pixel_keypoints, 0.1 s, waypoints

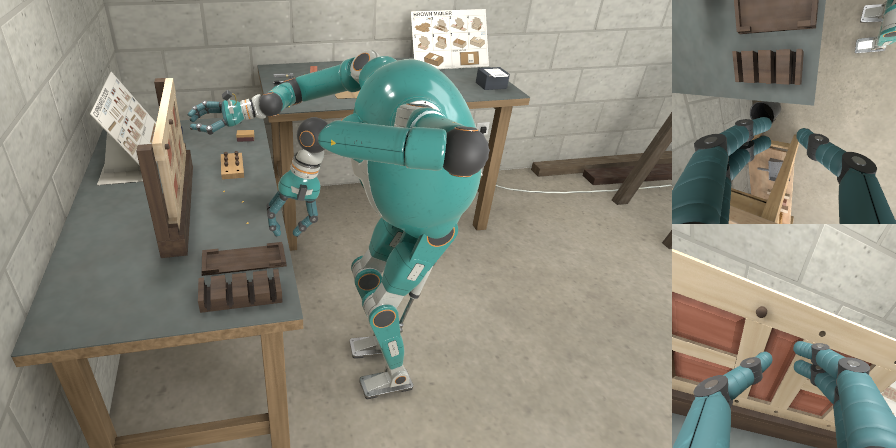R -425 -311 1570, -97 23 -6, -22 -84 50, 23, tips 0 -22 146, 12 19 147, -12 18 147. L -110 11 1180, -28 82 50, 94 14 29, 27, tips 0 23 146, 12 -22 147, -12 -22 147. Base. Camera 1703, 1 -82 -57

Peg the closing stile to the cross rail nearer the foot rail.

R401329520367359531365347529t500502499i500500500m500500500 L464438500462508500439503499t500501500i500500500m500500500 B500500500
